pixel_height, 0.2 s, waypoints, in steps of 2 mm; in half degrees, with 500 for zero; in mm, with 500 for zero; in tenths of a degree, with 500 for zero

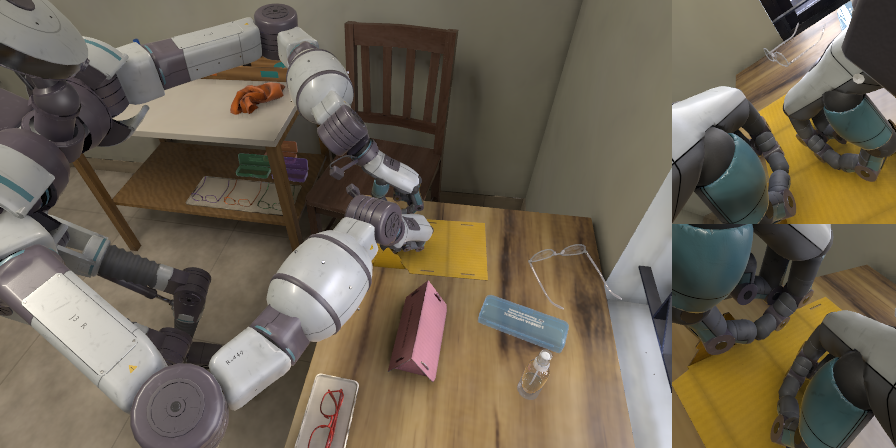R 76 800 678, -17 96 21, 93 9 35, 0, tips 24 48 132, 28 63 133, 9 56 80. L 80 745 744, 4 100 -3, -98 4 19, 0, tips 24 -50 133, 28 -66 135, 9 -56 77. Base. Camera 1548, -7 71 70, 100 10 0

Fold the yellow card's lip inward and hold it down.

R399253367499500502500t501506499i501496499m500500500 L399215398500500500500t500499500i500501500m500502505
